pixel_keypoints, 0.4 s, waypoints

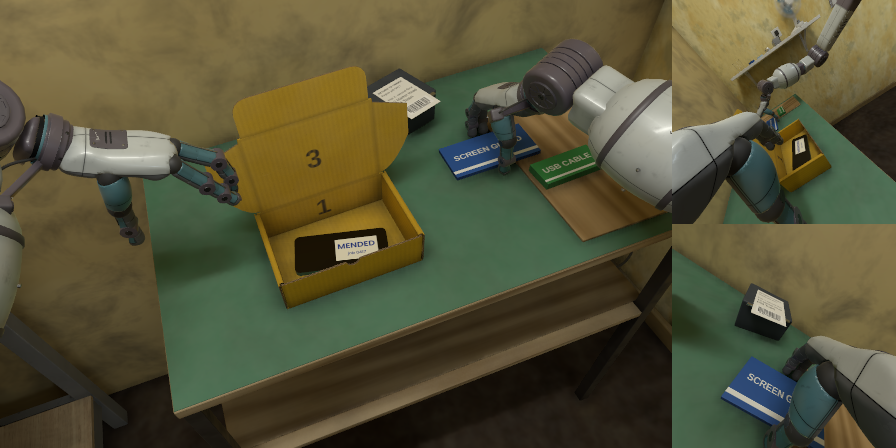R 294 -149 983, 9 63 77, -28 -72 63, 93, tips 21 1 153, 30 114 154, 6 114 154. L -210 -15 702, 27 57 78, -91 42 1, 119, tips 22 14 151, 30 -129 154, 6 -130 154. Base. Camera 710, -10 -63 -77

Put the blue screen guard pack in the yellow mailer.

R661307502665411504638359500t500503500i500497500m500498500 L296394500t500500500i501501500m500500500 B500500500
